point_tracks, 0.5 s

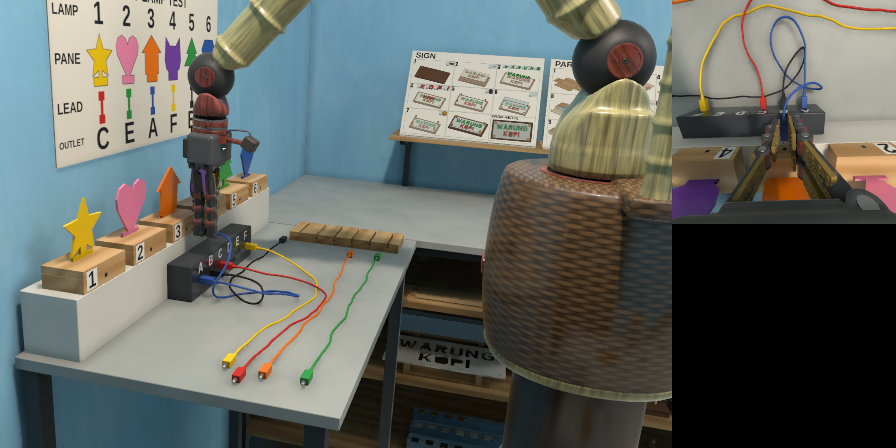R -242 3 1215, -7 96 28, -23 26 -94, 12. Base. Camera 471, 6 -96 -27
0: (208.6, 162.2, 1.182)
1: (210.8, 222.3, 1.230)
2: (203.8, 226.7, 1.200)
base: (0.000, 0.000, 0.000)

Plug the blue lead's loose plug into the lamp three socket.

0: (200.4, 161.8, 1.186)
1: (201.5, 222.5, 1.229)
2: (196.8, 225.2, 1.210)
